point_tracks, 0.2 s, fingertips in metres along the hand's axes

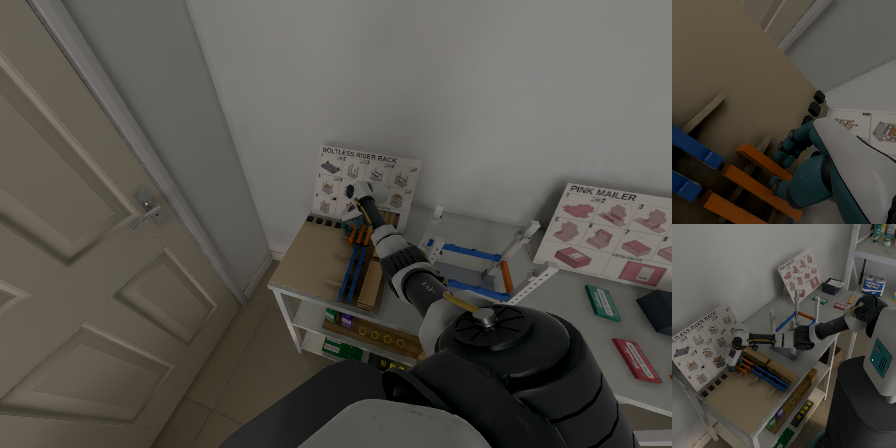R 71 24 911, 22 64 74, -93 -8 35, 19, tips 15 30 124, 24 64 126, 7 64 126, -10 40 66, -21 39 59. Base. Camera 712, 0 -70 -71
0: (347.1, 208.9, 0.823)
1: (356.9, 229.4, 0.905)
2: (347.8, 228.6, 0.918)
3 thumb: (0.015, 0.030, 0.124)
4 index: (0.024, 0.064, 0.126)
5 middle: (0.007, 0.064, 0.126)
6 ring: (-0.010, 0.040, 0.066)
7 little: (-0.021, 0.039, 0.059)
base: (0.000, 0.000, 0.000)

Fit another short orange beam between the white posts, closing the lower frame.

0: (346.9, 210.6, 0.828)
1: (355.5, 230.7, 0.912)
2: (348.9, 230.1, 0.922)
3 thumb: (0.015, 0.034, 0.125)
4 index: (0.024, 0.058, 0.126)
5 middle: (0.007, 0.058, 0.126)
6 ring: (-0.010, 0.041, 0.066)
